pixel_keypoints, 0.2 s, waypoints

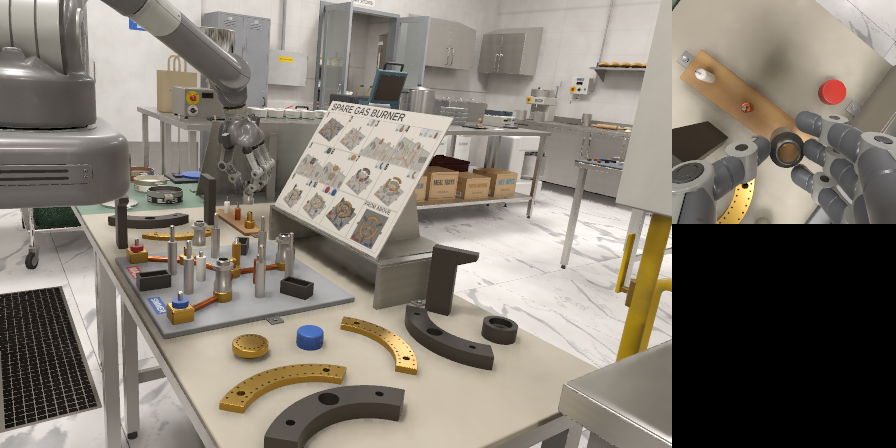R -232 -109 1365, 7 88 48, 92 12 -37, 31, tips 0 -25 176, 30 19 177, 0 29 179, -30 19 177. Base. Camera 405, 8 -96 -27

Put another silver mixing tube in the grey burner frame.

R391371464393437463405440466t500509498i500499500m500487497r500499500
